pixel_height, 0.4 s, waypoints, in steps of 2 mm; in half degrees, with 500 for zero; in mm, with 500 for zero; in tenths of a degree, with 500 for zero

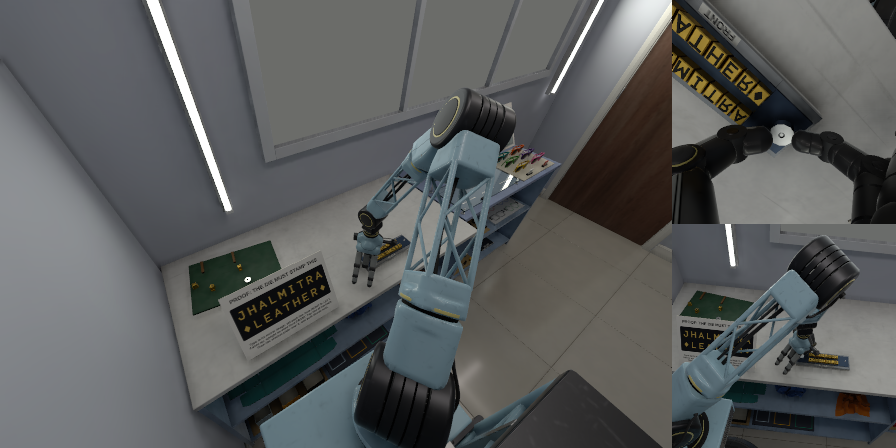R 135 895 720, 1 100 7, -27 7 -96, 18, tips 0 -23 159, 30 116 164, 0 18 159, -30 119 161. Base. Camera 1731, 0 69 72, 100 0 0

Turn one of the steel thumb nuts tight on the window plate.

R367259418499594500485t500508496i500487509m500492496r500487509 B500500500
